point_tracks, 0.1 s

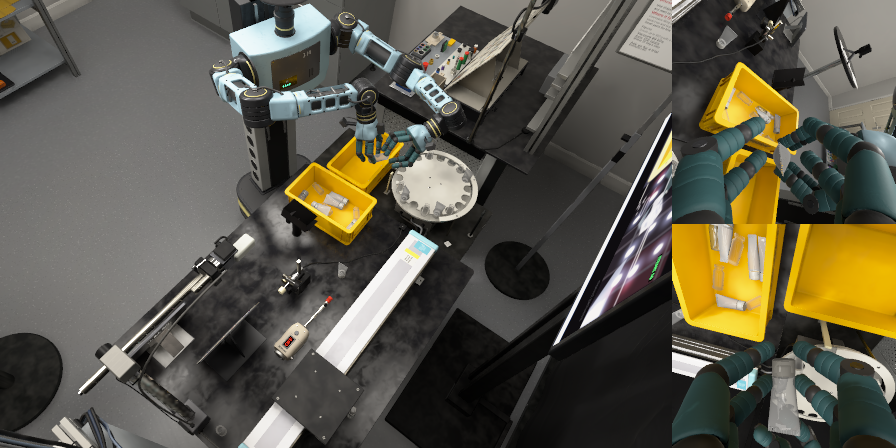R 110 -218 1436, 13 72 69, 40 -67 62, 16, tips 18 -16 131, 19 16 131, -19 17 131, -19 -18 131. L 169 -209 1388, -83 52 18, -53 -66 -53, 34, tips 19 25 131, 19 -25 131, -19 -25 131, -19 24 131. Base. Camera 2110, 5 -53 -85
0: (366.1, 122.3, 1.354)
1: (367.4, 158.1, 1.425)
2: (371.3, 151.7, 1.447)
3: (0.018, -0.016, 0.131)
4: (0.019, 0.016, 0.131)
5: (-0.019, 0.017, 0.131)
6: (-0.019, -0.018, 0.131)
10: (423.1, 133.8, 1.366)
11: (385.4, 149.0, 1.374)
12: (393.5, 161.8, 1.402)
13: (0.019, 0.025, 0.131)
14: (0.019, -0.025, 0.131)
15: (-0.019, -0.025, 0.131)
16: (-0.019, 0.024, 0.131)
base: (0.000, 0.000, 0.000)

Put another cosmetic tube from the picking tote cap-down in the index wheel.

0: (366.2, 122.3, 1.354)
1: (367.4, 158.1, 1.425)
2: (371.3, 151.6, 1.448)
5: (-0.019, -0.004, 0.122)
6: (-0.019, 0.006, 0.121)
10: (415.9, 134.0, 1.373)
11: (379.5, 151.8, 1.386)
12: (388.5, 163.2, 1.416)
16: (-0.019, 0.025, 0.131)
